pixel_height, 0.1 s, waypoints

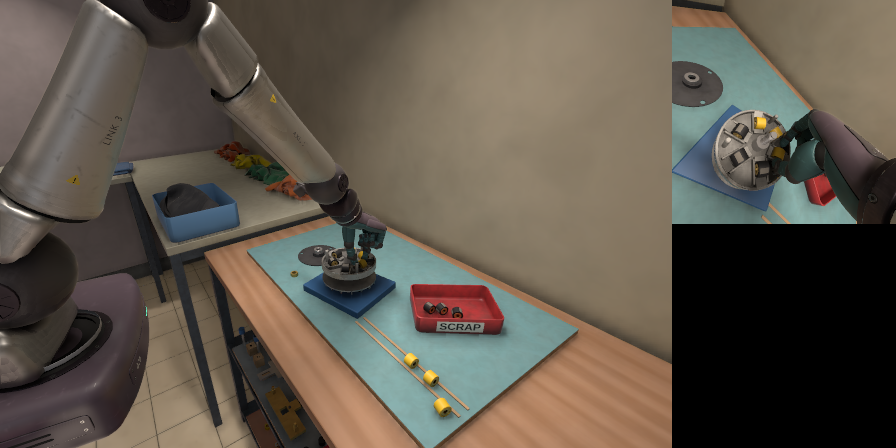R 41 387 679, 0 100 0, 68 0 74, 11, tips 15 29 124, 15 65 125, 7 45 62, -10 43 56, -22 41 51. Base. Camera 502, -1 41 91, 100 3 0

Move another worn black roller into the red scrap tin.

R358252128500512500499t500500500i500500500m500499506r500499504l500500503 B500500500
